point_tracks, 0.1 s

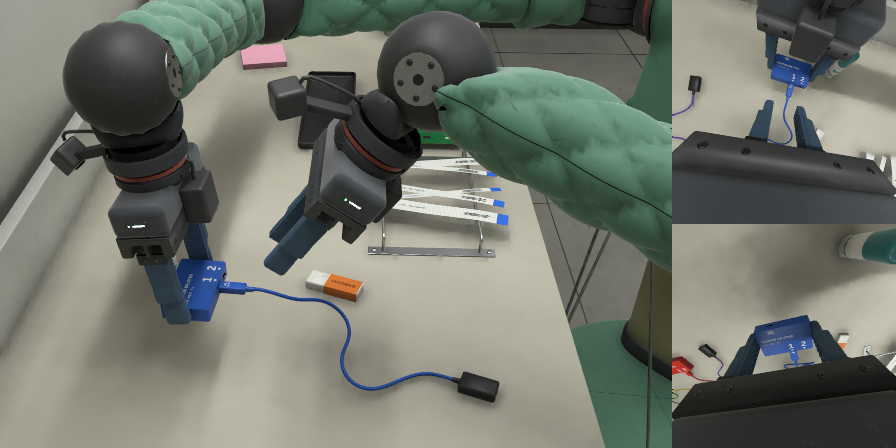R -138 55 713, 14 81 57, 12 -59 80, 69. L -47 19 672, -58 63 51, 5 -60 80, 30. Camera 560, 0 -81 -59
0: (153.1, 173.3, 0.644)
1: (174.3, 314.0, 0.677)
2: (200.6, 252.4, 0.748)
10: (364.0, 151.7, 0.611)
11: (285.0, 227.3, 0.692)
12: (279.0, 262.2, 0.652)

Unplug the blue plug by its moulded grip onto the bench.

0: (155.7, 167.6, 0.635)
1: (181.7, 306.3, 0.672)
2: (200.1, 250.7, 0.736)
10: (349.7, 152.7, 0.620)
11: (273.0, 227.3, 0.701)
12: (266.5, 261.7, 0.660)
